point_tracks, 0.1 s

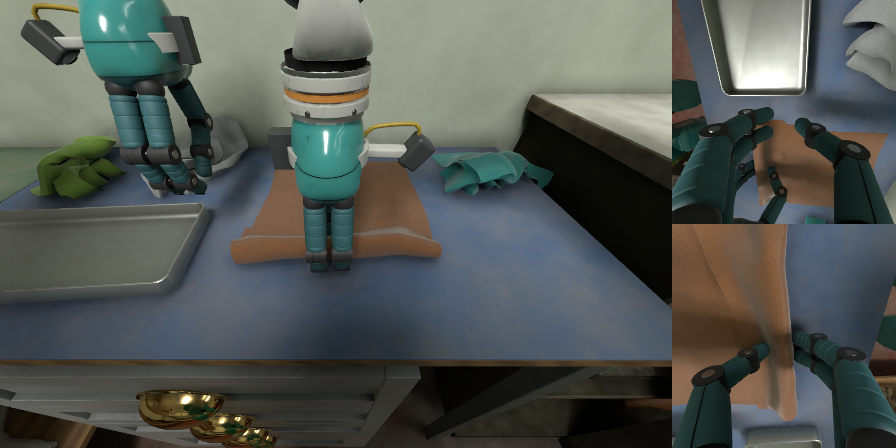R -6 24 275, 0 73 68, 0 68 -73, 25, tips 0 -24 145, 12 16 146, -12 18 146. L -159 -58 267, 0 78 62, 0 -62 78, 23, tips 0 21 146, 12 -19 147, -12 -19 146. Base. Head 0 43. Camera 1049, 0 -73 -68
0: (327.3, 144.0, 0.194)
1: (330.1, 230.0, 0.292)
2: (329.6, 258.9, 0.259)
3: (0.000, -0.024, 0.145)
4: (0.012, 0.016, 0.146)
5: (-0.012, 0.018, 0.146)
10: (138.1, 35.2, 0.193)
11: (201.5, 163.5, 0.284)
12: (183.6, 180.8, 0.251)
13: (0.000, 0.021, 0.146)
14: (0.012, -0.019, 0.147)
15: (-0.012, -0.019, 0.146)
base: (0.000, 0.000, 0.000)
head: (0.003, 0.749)

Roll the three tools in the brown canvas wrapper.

0: (327.2, 145.4, 0.194)
1: (330.0, 227.1, 0.297)
2: (329.3, 265.2, 0.254)
3: (0.000, -0.029, 0.146)
4: (0.012, 0.028, 0.147)
5: (-0.012, 0.028, 0.147)
10: (138.0, 35.2, 0.193)
11: (201.5, 163.5, 0.284)
12: (183.5, 180.9, 0.250)
13: (0.000, 0.020, 0.146)
14: (0.012, -0.020, 0.147)
